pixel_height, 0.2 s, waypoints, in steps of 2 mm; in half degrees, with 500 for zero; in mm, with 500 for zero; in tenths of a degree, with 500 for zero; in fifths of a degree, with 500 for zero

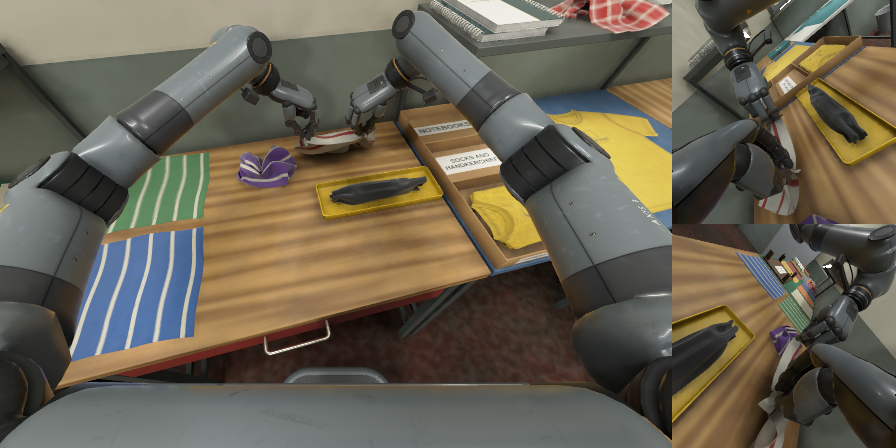R 72 406 592, -6 97 22, -98 -1 -20, 0, tips 17 41 122, 24 58 124, 6 57 123, -14 43 57. L -83 396 554, 0 100 1, -94 0 -33, 0, tips 16 -45 121, 24 -58 124, 6 -51 121, -14 -43 57. Base. Head 0 55. Camera 1305, 0 82 57, 100 0 0

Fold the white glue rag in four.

R364119462499498499501t500503499i500498499m500498499r500499500 L301127464500503500500t503488495i499509497m500501500r500501500 B500500500
